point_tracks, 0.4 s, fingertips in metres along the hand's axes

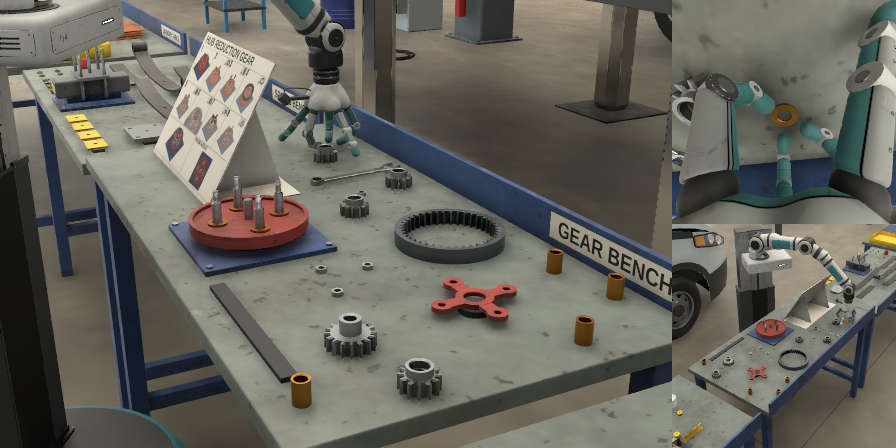R -19 -180 2024, 2 93 36, 63 -29 72, 42, tips 0 -30 132, 110 -35 132, 16 23 132, -17 23 132, -111 -36 131. Base. Camera 584, -2 -93 -37
0: (325.6, 93.7, 1.981)
1: (318.2, 148.0, 2.002)
2: (335.3, 142.0, 2.046)
3 thumb: (0.000, -0.030, 0.132)
4 index: (0.110, -0.035, 0.132)
5 middle: (0.016, 0.023, 0.132)
6 ring: (-0.017, 0.023, 0.132)
7 little: (-0.111, -0.036, 0.131)
base: (0.000, 0.000, 0.000)

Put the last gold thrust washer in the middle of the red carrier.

0: (325.3, 95.7, 1.982)
1: (318.5, 149.7, 2.005)
2: (334.4, 144.1, 2.046)
3 thumb: (0.000, -0.028, 0.132)
4 index: (0.112, -0.037, 0.129)
5 middle: (0.015, 0.020, 0.133)
6 ring: (-0.015, 0.020, 0.132)
7 little: (-0.113, -0.036, 0.129)
